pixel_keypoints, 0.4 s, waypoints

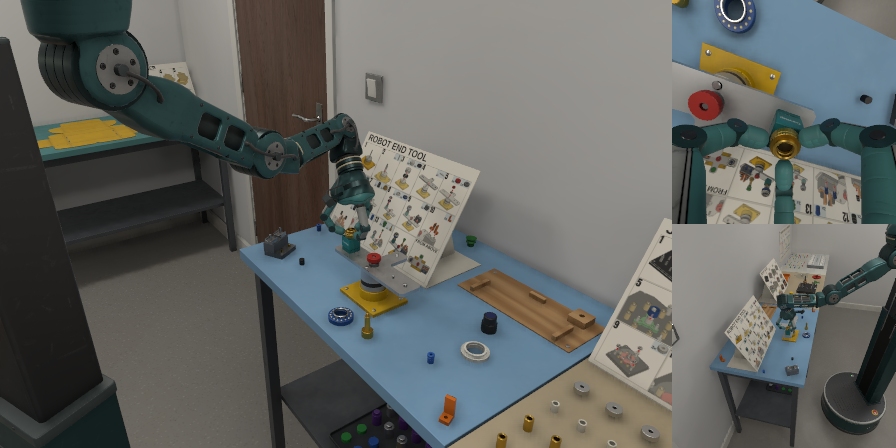R 38 26 1213, 1 90 44, -40 -40 82, 33, tips 0 -25 135, 22 12 137, -21 12 136. Base. Camera 1529, -2 -90 -44

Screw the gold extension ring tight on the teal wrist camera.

R514444499524517512505513486t500500500i499500500m500499500 B500500500
